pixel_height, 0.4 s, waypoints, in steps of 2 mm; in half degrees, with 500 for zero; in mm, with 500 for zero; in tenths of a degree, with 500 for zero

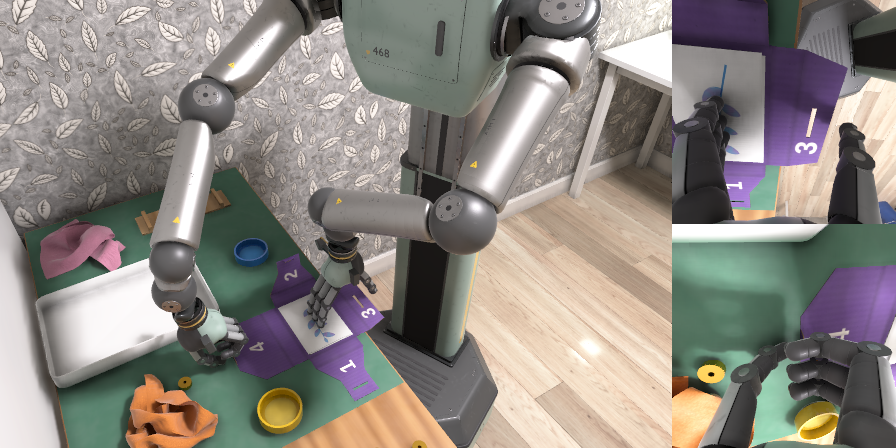R -255 926 689, 18 98 11, 84 -21 50, 0, tips 0 0 145, 23 11 108, 0 11 109, -23 11 108. L 0 925 838, 2 100 1, 86 -2 52, 126, tips 0 76 145, 23 -75 146, 0 -74 146, -23 -74 146. Base. Camera 1705, -1 64 77, 100 2 0

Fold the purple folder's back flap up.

R227355387t500500500i500500500m500500500r500500500 L344301389501500498500t500500500i500501500m500501501r500501501 B500500500
